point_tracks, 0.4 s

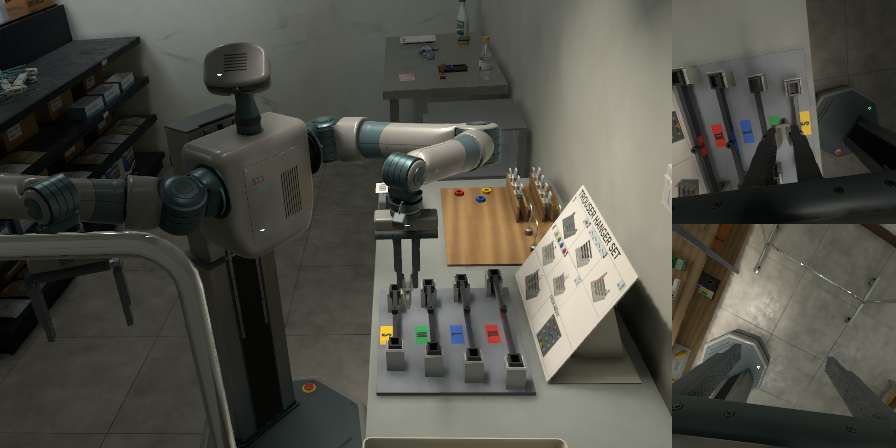R -454 187 1204, 7 88 46, -96 18 -20, 128. L 155 124 1412, 7 88 48, -99 3 11, 22. Base. Camera 974, -8 -88 -47
0: (72.7, 269.0, 1.148)
1: (130.5, 315.7, 1.219)
2: (47.5, 332.8, 1.190)
10: (405.2, 232.0, 1.355)
11: (396.9, 280.2, 1.415)
12: (416.1, 279.9, 1.410)
base: (0.000, 0.000, 0.000)

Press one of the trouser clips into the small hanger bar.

0: (72.8, 269.0, 1.149)
1: (130.7, 315.7, 1.219)
2: (47.7, 332.8, 1.190)
10: (390.1, 259.1, 1.324)
11: (387.4, 307.6, 1.381)
12: (396.9, 307.4, 1.379)
